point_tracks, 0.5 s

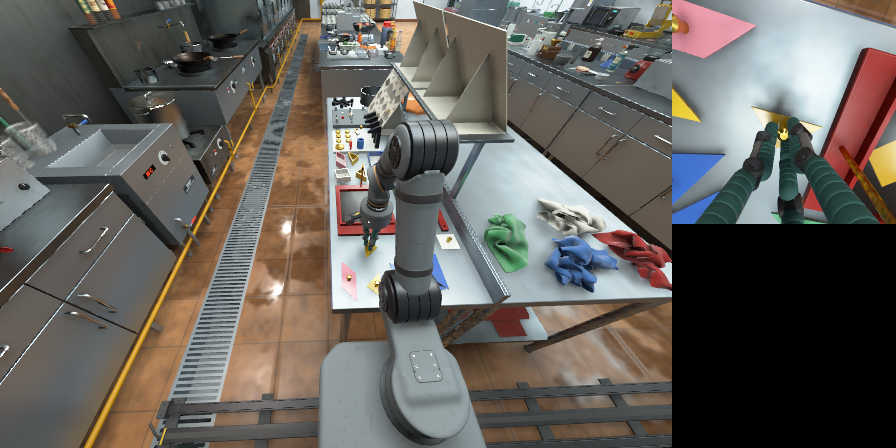R 124 75 822, 0 67 74, -86 -38 35, 15. Base. Camera 1511, 0 -66 -75
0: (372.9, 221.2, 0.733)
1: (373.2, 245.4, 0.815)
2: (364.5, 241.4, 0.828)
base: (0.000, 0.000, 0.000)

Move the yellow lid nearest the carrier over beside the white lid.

0: (391.2, 213.0, 0.704)
1: (388.6, 238.3, 0.788)
2: (381.4, 235.3, 0.797)
